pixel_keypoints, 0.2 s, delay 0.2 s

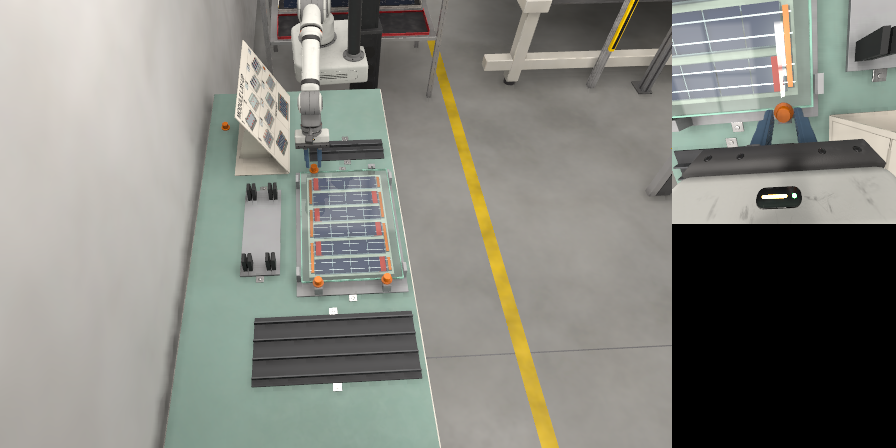R -76 -205 1742, 2 76 65, -100 4 -3, 29. Base. Camera 1322, 0 -61 -79

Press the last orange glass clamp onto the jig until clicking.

R470347491479394491464395491 B500500500
